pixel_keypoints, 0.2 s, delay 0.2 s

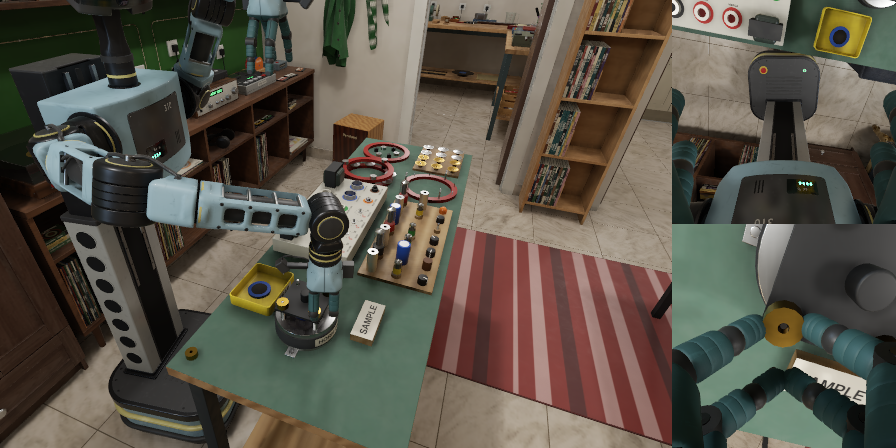R -24 172 775, -3 83 56, 0 -56 83, 17, tips 18 -17 130, 19 17 131, -19 6 127, -19 -6 128. L -134 -337 800, -3 83 56, -19 54 -82, 112, tips 19 66 131, 19 -66 131, -19 -66 131, -19 66 131. Base. Camera 680, 3 -83 -56

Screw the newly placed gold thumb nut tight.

R485563484478643488492624484t500496500i500504500m500503500r500497500 L431156499424266499444247499 B500500500
